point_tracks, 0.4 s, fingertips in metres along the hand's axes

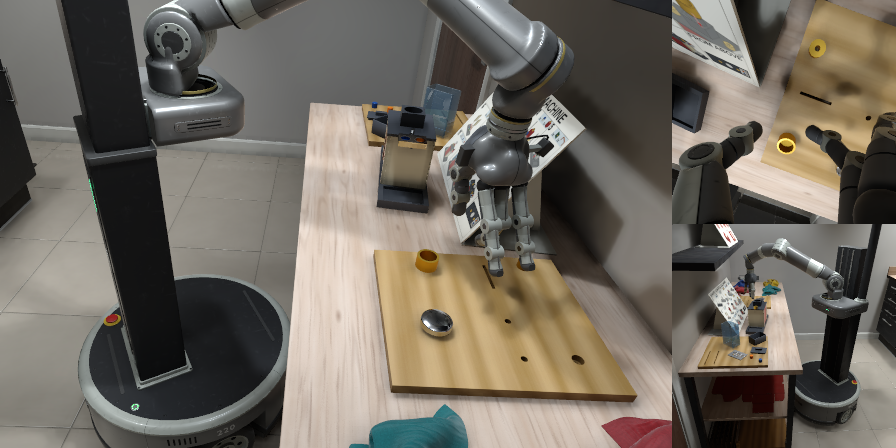R 235 -7 804, -10 76 65, 28 65 -71, 58, tips 0 -42 176, 30 121 160, 0 40 178, -30 125 157. Base. Camera 1329, 8 -83 -55
0: (492.5, 160.7, 0.727)
1: (459.9, 205.0, 0.832)
2: (481.8, 233.9, 0.777)
3 thumb: (0.000, -0.042, 0.176)
4 index: (0.030, 0.121, 0.160)
5 middle: (0.000, 0.040, 0.178)
6 ring: (-0.030, 0.125, 0.157)
base: (0.000, 0.000, 0.000)

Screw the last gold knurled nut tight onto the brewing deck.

0: (529.6, 207.2, 0.701)
1: (504.9, 249.5, 0.806)
2: (517.7, 282.0, 0.745)
4 index: (0.030, 0.126, 0.156)
